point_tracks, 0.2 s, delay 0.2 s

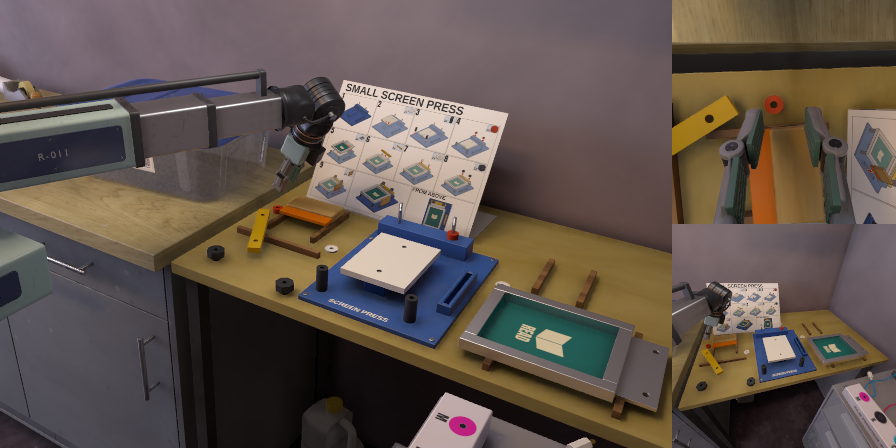R -109 -97 1425, -36 62 70, 52 -49 70, 36. Base. Camera 644, 4 -89 -45
0: (303.1, 139.5, 1.341)
1: (277.5, 184.1, 1.405)
2: (292.2, 172.8, 1.444)
base: (0.000, 0.000, 0.000)

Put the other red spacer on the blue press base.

0: (298.8, 144.3, 1.355)
1: (268.3, 185.0, 1.417)
2: (286.3, 177.9, 1.456)
